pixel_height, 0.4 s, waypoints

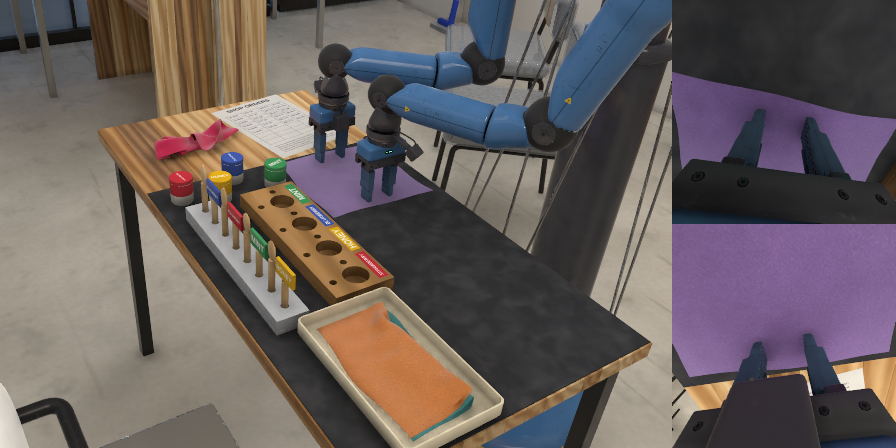R 30 777 1453, 0 100 0, -85 0 -53, 45. L 131 777 1292, 0 100 0, -84 0 -54, 43. Base. Camera 790, 3 56 83, 100 -6 0

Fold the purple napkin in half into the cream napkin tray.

R329154010499500499493 L376192010500500500496 B500500500
